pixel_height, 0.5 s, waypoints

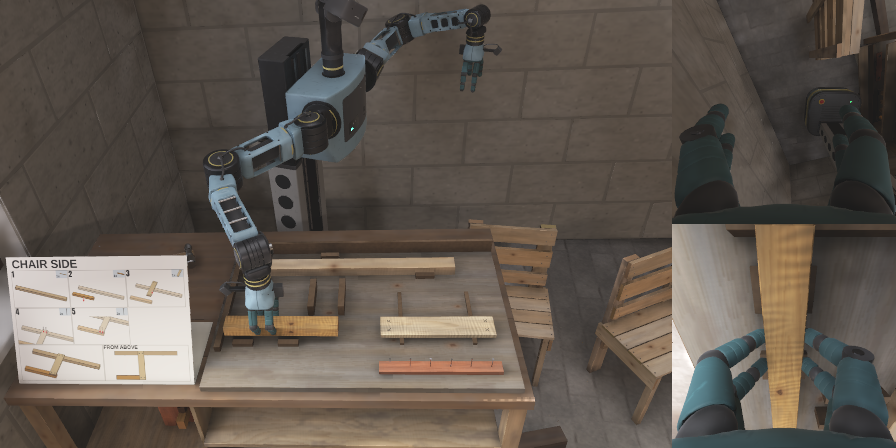R -226 1018 938, 1 100 0, 4 0 100, 33, tips 19 -24 130, 19 26 131, -19 25 131, -19 -24 130. L 426 868 1903, 0 100 0, -37 0 -93, 112, tips 19 66 131, 19 -66 131, -19 -66 131, -19 66 131. Base. Camera 1083, -4 61 79, 100 6 0

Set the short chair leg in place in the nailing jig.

R266325054499500498485t500526489i500459478m500460478r500538480 L470079215500500500500
